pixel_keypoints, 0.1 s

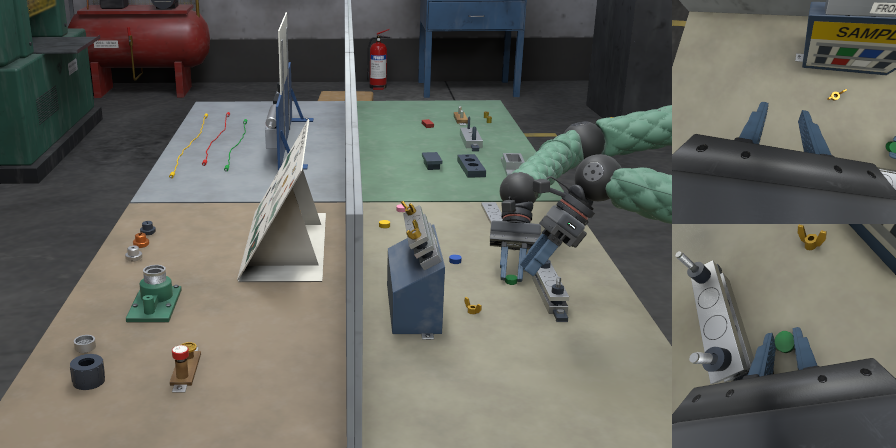R 394 114 1925, -16 92 -36, -97 -8 22, 26. L 371 79 1642, -59 79 15, 4 -16 99, 44. Camera 1730, -1 -93 -38

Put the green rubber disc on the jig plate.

R678496498683570499665568498 L731486500
